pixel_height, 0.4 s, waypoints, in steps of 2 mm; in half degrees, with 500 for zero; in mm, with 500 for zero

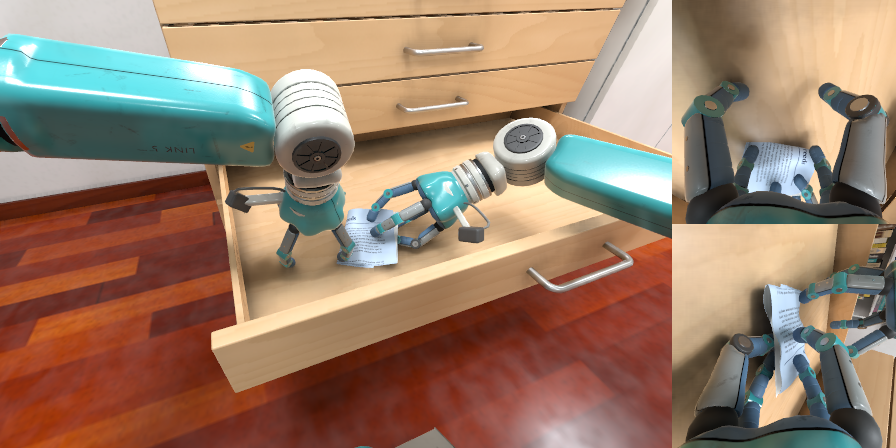R 74 300 350, -81 58 -4, -45 -58 68, 25, tips 0 -15 123, 22 0 126, 0 24 127, -15 0 123. L -34 297 333, -5 93 37, -80 -26 55, 92, tips 0 53 123, 53 0 123, 0 -53 123, -53 0 123. Camera 606, 0 64 77, 100 0 0

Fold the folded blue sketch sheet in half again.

R382228153500500500485i486500496m500487497r500500500 L312235154500500501501t500500500i500500500m500499500
